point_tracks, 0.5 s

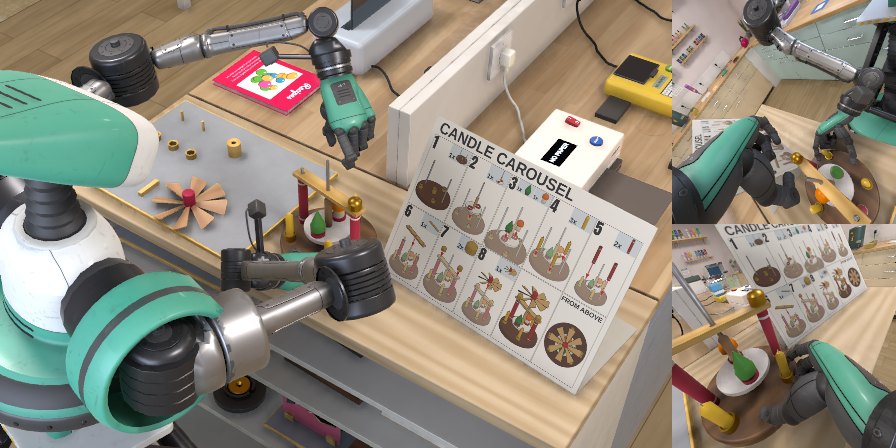R -28 66 1773, 15 -3 99, 98 10 -15, 51, tips 23 2 125, 20 93 126, 6 44 72, -10 40 65, -21 39 59. L 6 -112 1663, 0 73 68, -37 -63 68, 28, tips 16 -17 107, 16 -77 107, 7 -43 74, -10 -40 66, -21 -39 60. Base. Camera 1277, -1 -74 -68
0: (307.6, 264.4, 1.655)
1: (300.2, 257.6, 1.778)
2: (339.0, 262.0, 1.768)
3: (0.023, 0.002, 0.125)
4: (0.020, 0.093, 0.126)
5: (0.006, 0.044, 0.072)
6: (-0.010, 0.040, 0.065)
7: (-0.021, 0.039, 0.059)
10: (338.3, 97.5, 1.581)
11: (333.1, 147.7, 1.679)
12: (343.9, 164.5, 1.647)
13: (0.016, -0.017, 0.107)
14: (0.016, -0.077, 0.107)
15: (0.007, -0.043, 0.074)
16: (-0.010, -0.040, 0.066)
17: (-0.021, -0.039, 0.060)
base: (0.000, 0.000, 0.000)

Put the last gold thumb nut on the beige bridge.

0: (308.7, 267.7, 1.661)
1: (300.5, 261.9, 1.785)
2: (338.9, 266.7, 1.775)
3: (0.015, 0.003, 0.125)
4: (0.015, 0.091, 0.126)
10: (301.4, 91.2, 1.626)
11: (293.6, 142.3, 1.720)
12: (312.7, 154.9, 1.695)
13: (0.017, -0.017, 0.106)
